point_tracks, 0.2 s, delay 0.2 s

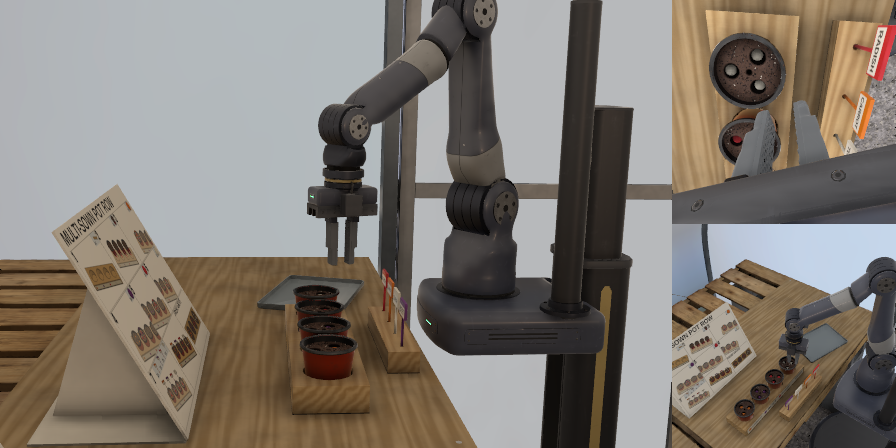R 8 56 1394, -3 98 18, 91 -5 42, 20. Base. Camera 447, 2 -98 -18
0: (342.0, 186.3, 1.373)
1: (329.2, 256.9, 1.385)
2: (350.6, 255.3, 1.402)
base: (0.000, 0.000, 0.000)

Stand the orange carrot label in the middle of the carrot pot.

0: (381.2, 180.9, 1.366)
1: (367.1, 251.2, 1.384)
2: (390.3, 251.0, 1.390)
